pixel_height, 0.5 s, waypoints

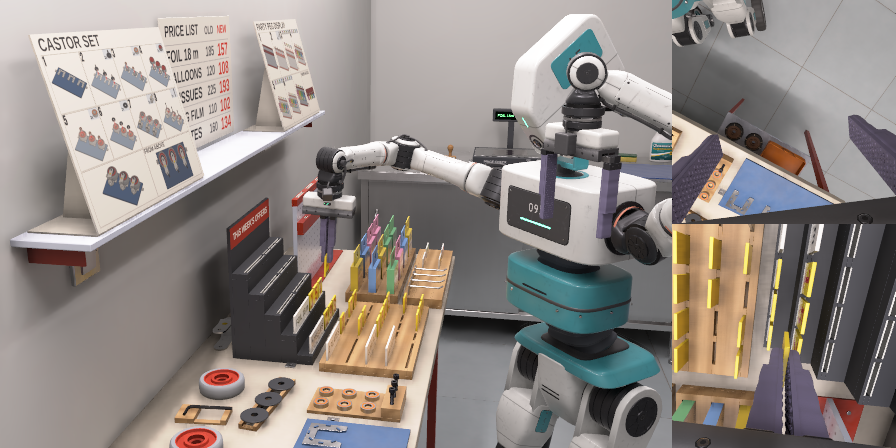R -28 622 1870, -5 100 5, -98 -6 21, 4. L 416 363 1282, 0 100 0, 45 0 -89, 128. Base. Camera 807, 0 27 96, 100 1 0

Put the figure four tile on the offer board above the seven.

R305256175502501503496 L573220444500500500500 B499500500
